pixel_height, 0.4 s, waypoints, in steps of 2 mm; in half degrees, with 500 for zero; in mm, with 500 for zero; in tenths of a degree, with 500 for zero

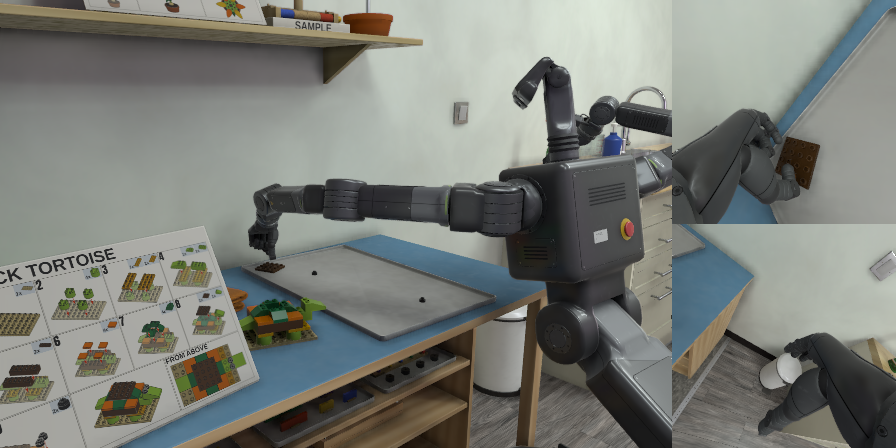R 677 251 1692, 0 100 0, -58 0 81, 96, tips 15 -12 123, 21 106 124, 4 106 125, -13 107 122, -28 104 102. L -194 478 1584, 0 100 0, 33 0 -95, 19, tips 17 -23 106, 17 -70 108, 6 -43 75, -10 -40 66, -22 -39 59. Base. Camera 1254, 0 23 97, 100 0 0

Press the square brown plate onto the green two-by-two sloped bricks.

R560175501 L268265377500501500501t500499500i500500500m500500500r500500500l500500499 B500500500
